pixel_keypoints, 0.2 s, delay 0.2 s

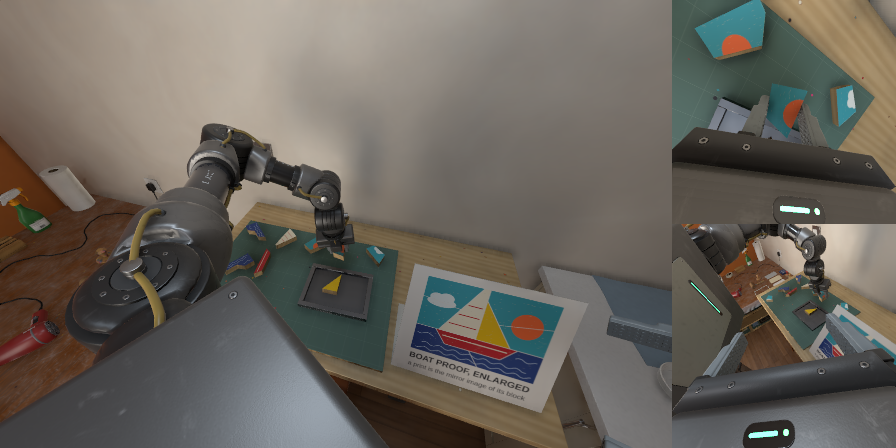R 240 132 202, -69 -10 72, 66 -50 56, 110. L 10 83 819, 12 49 86, 99 -14 -6, 40. Base. Camera 1631, 0 -74 -67

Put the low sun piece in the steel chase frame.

R946903498 L490524453500543468488556446 B500500500
